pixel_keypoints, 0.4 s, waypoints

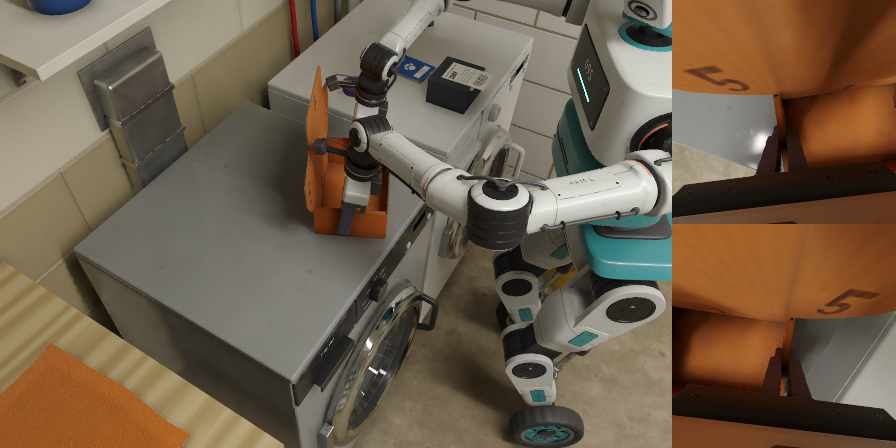R 41 -163 1373, -17 63 76, 11 -75 65, 9. L 17 3 1231, -17 63 76, 11 -75 65, 10. Base. Camera 962, -1 -66 -75

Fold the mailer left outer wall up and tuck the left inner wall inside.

R526336501516405498518386506 L517446503509491508506516499
